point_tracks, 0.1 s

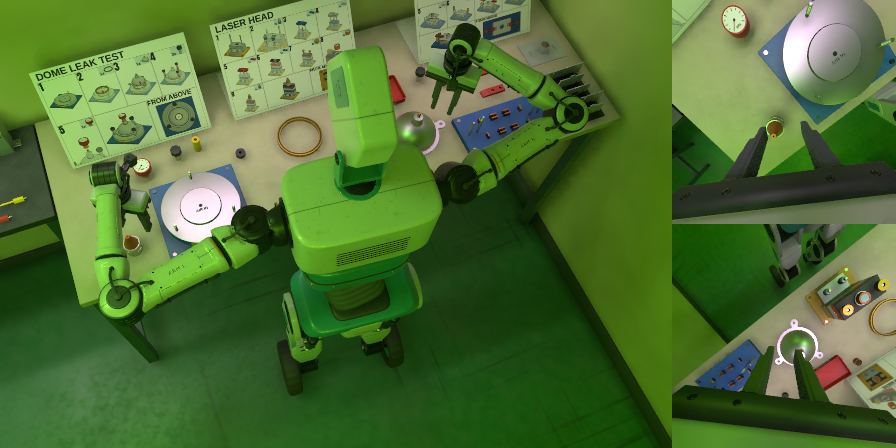R 286 -316 1703, -5 42 91, -92 -38 13, 35. L -526 0 1659, -4 42 91, 98 17 -3, 59. Base. Camera 2506, 5 -42 -91
0: (451.0, 77.1, 1.595)
1: (451.1, 108.9, 1.700)
2: (432.0, 101.6, 1.707)
10: (122.0, 202.5, 1.550)
11: (148.8, 225.6, 1.657)
12: (119.3, 220.5, 1.660)
base: (0.000, 0.000, 0.000)

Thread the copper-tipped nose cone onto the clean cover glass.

0: (450.9, 76.9, 1.594)
1: (451.1, 108.7, 1.699)
2: (431.9, 101.4, 1.707)
10: (112.1, 210.6, 1.552)
11: (139.1, 233.0, 1.661)
12: (109.4, 228.4, 1.662)
